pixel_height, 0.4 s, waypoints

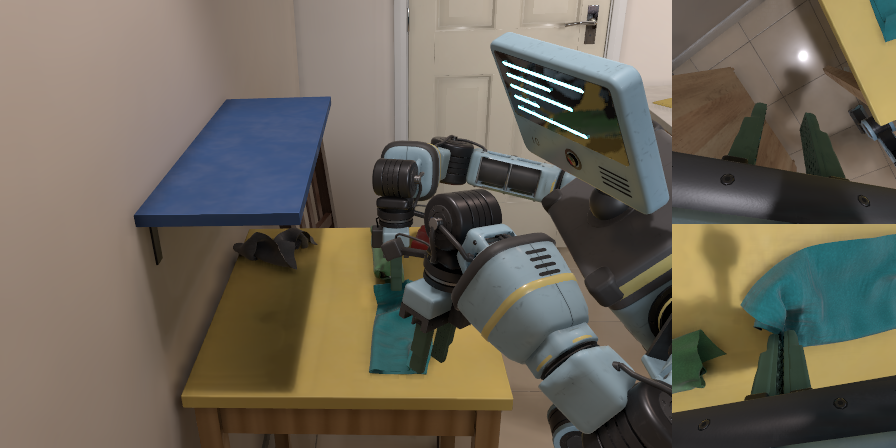R 86 657 1083, -1 99 -13, -8 -13 -99, 3. L 101 553 717, -18 98 0, 74 13 66, 34. Base. Camera 715, -2 44 90, 100 5 0

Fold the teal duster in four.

R396276096496500500501 L428356162500501500500 B500500500
